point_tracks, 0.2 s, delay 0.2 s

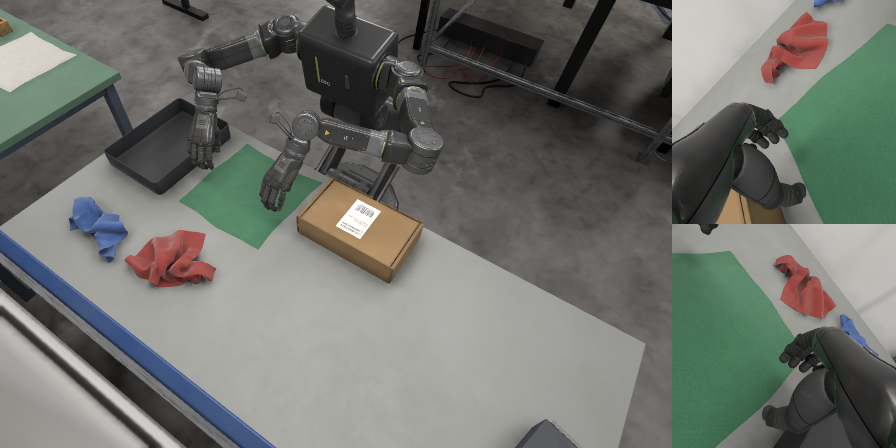R -367 -200 1341, -3 61 79, -17 78 -60, 58, tips 15 11 124, 21 83 125, 5 84 125, -12 85 121, -27 87 109. L -161 -80 1247, -4 60 80, 65 -59 48, 60, tips 15 -10 124, 21 -85 125, 4 -85 125, -13 -86 122, -27 -84 111. Base. Camera 1883, 3 -59 -80
0: (204.3, 124.8, 1.246)
1: (216.8, 147.2, 1.364)
2: (208.1, 165.2, 1.318)
3: (0.015, 0.011, 0.124)
4: (0.021, 0.083, 0.125)
5: (0.005, 0.084, 0.125)
6: (-0.012, 0.085, 0.121)
7: (-0.027, 0.087, 0.109)
10: (274.2, 163.8, 1.152)
11: (287.2, 186.4, 1.266)
12: (266.7, 202.5, 1.228)
13: (0.015, -0.010, 0.124)
14: (0.021, -0.085, 0.125)
15: (0.004, -0.085, 0.125)
16: (-0.013, -0.086, 0.122)
17: (-0.027, -0.084, 0.111)
base: (0.000, 0.000, 0.000)

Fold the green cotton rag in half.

0: (206.3, 133.1, 1.271)
1: (220.4, 154.3, 1.390)
2: (207.4, 172.0, 1.344)
3: (0.015, 0.010, 0.124)
4: (0.021, 0.085, 0.125)
5: (0.004, 0.085, 0.125)
10: (277.7, 171.1, 1.187)
11: (290.6, 192.7, 1.301)
12: (269.9, 208.0, 1.264)
13: (0.015, -0.009, 0.124)
14: (0.021, -0.084, 0.125)
16: (-0.013, -0.085, 0.122)
17: (-0.028, -0.087, 0.109)
